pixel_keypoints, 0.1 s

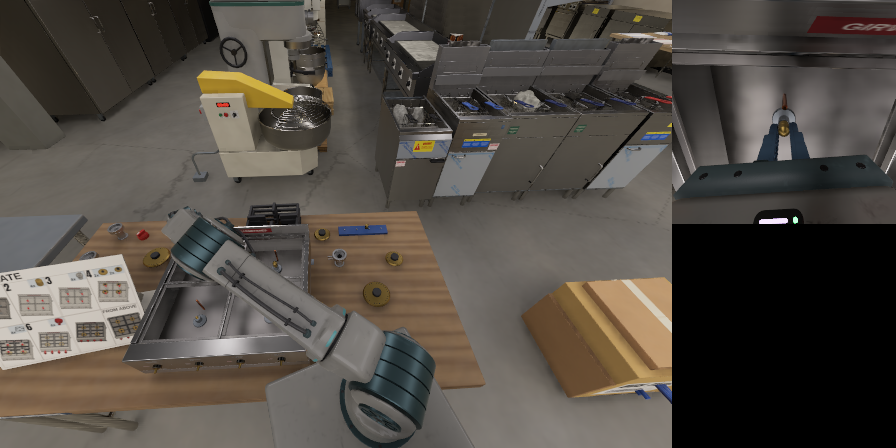R -441 148 894, 0 71 71, 99 -12 12, 15. Base. Head -21 46. Camera 855, 0 -69 -72

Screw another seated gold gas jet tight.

R362527503373559509378561499
